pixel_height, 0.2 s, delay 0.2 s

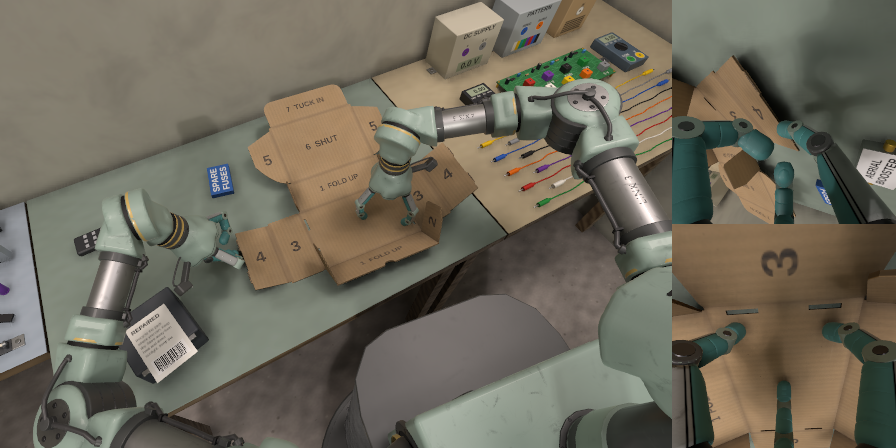R 117 746 500, 0 100 -1, -17 -1 -99, 89, tips 0 -53 146, 46 26 146, -45 26 146. L -207 723 371, 43 88 20, -80 47 -36, 10, tips 0 0 147, 17 -10 108, -16 -9 108. Base. Camera 763, 1 85 52, 100 -1 0

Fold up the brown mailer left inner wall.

R384209007501500500504t500501500i501499501m494504501 L237257013500500500501t500500500i500500501m500500500 B500500500
